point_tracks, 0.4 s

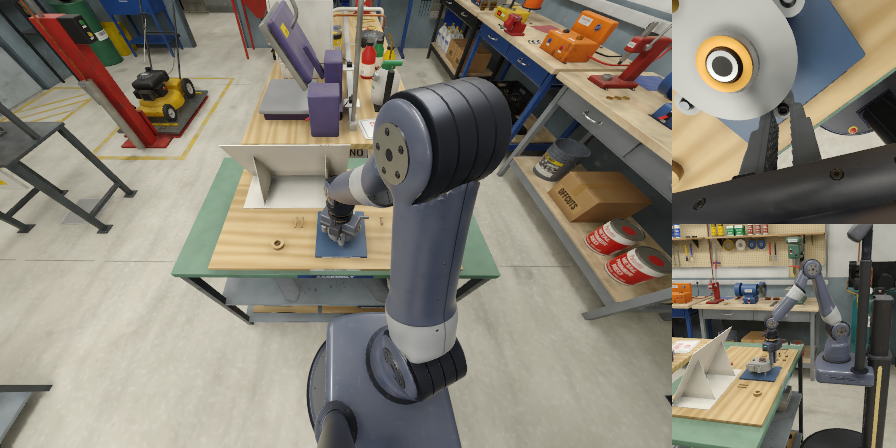R 13 47 725, 1 58 81, 90 35 -26, 14. Base. Head 0 54. Camera 714, 0 -58 -81
0: (339.5, 214.8, 0.627)
1: (334.4, 235.7, 0.729)
2: (343.9, 239.5, 0.720)
base: (0.000, 0.000, 0.000)
head: (0.002, 0.948)

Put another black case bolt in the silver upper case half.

0: (340.4, 213.3, 0.623)
1: (334.9, 234.6, 0.724)
2: (344.4, 238.4, 0.715)
